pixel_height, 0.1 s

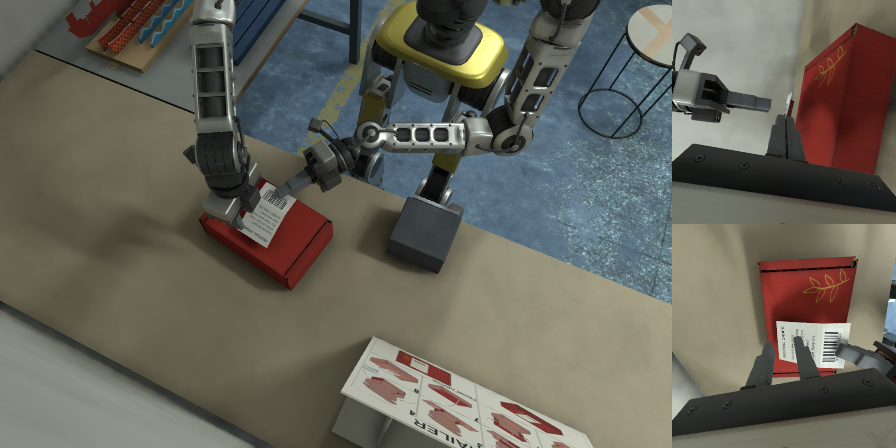R -186 839 423, 0 100 0, 41 0 91, 28. L -117 865 487, -83 13 -54, 11 99 7, 0. Base. Camera 990, -1 90 43, 100 1 0

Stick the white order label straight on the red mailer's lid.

R242214151 L274193117501501499499
